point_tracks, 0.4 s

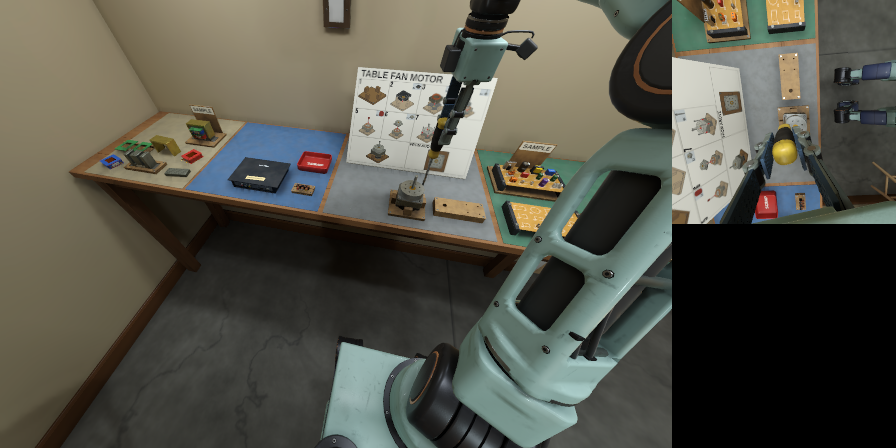R 258 -221 545, 2 61 79, -3 79 -61, 31. Base. Camera 522, 0 -63 -78
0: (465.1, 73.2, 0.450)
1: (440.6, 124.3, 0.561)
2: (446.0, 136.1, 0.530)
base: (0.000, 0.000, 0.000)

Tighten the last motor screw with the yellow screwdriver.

0: (466.1, 73.6, 0.450)
1: (439.6, 128.5, 0.551)
2: (446.9, 132.0, 0.541)
